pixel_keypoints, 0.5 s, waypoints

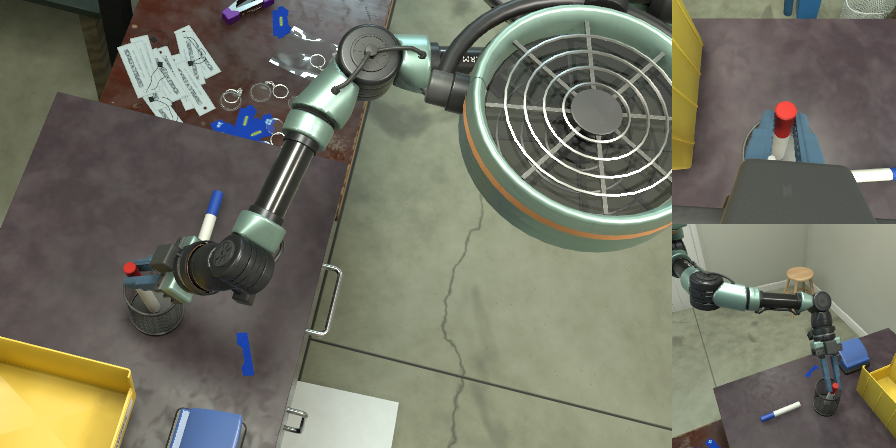R -277 70 1373, -68 9 73, 35 -84 42, 17. Camera 1434, 9 -41 -91

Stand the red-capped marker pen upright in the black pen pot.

R351573508298592509307565506
